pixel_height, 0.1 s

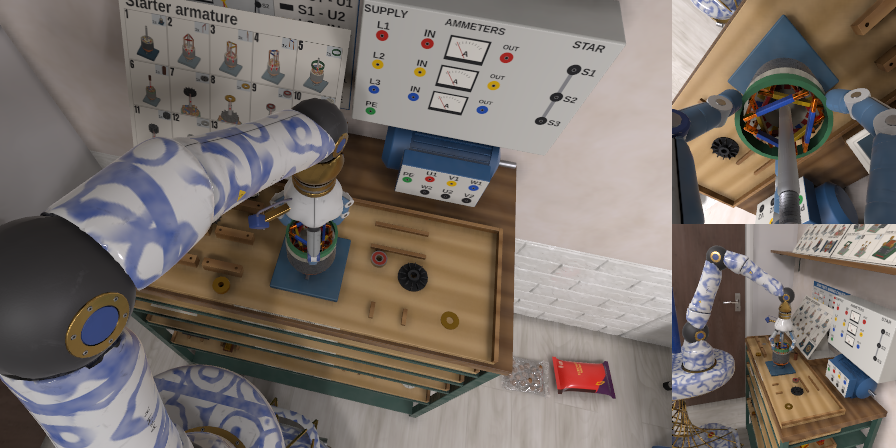R -14 649 345, -3 100 0, -5 0 100, 79, tips 0 -48 146, 41 24 146, -41 24 146. Base. Camera 797, 4 87 48, 100 -4 0

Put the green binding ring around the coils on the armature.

R311230148501500502485t500524495i473482492m528481491
